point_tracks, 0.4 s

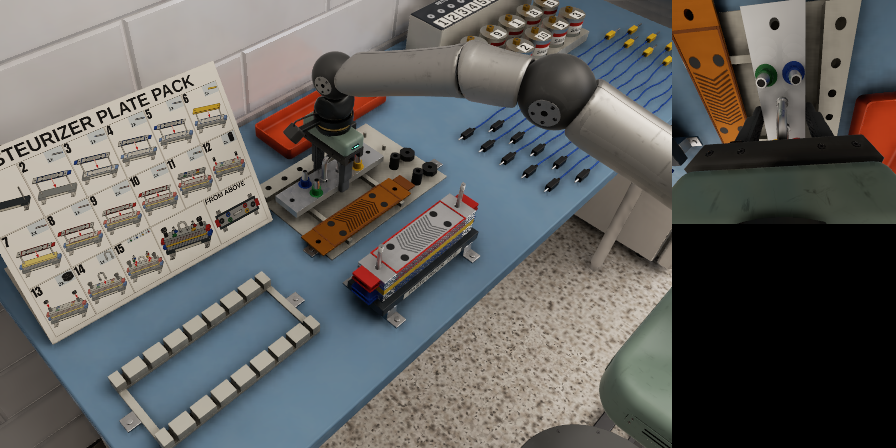R -9 -92 1209, -3 68 73, -70 -54 47, 58. Base. Camera 1724, 4 -68 -73
0: (332.2, 124.5, 1.122)
1: (344.6, 185.2, 1.191)
2: (316.2, 164.5, 1.228)
base: (0.000, 0.000, 0.000)

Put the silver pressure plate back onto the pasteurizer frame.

0: (339.8, 86.3, 1.050)
1: (350.4, 151.8, 1.122)
2: (324.0, 133.5, 1.154)
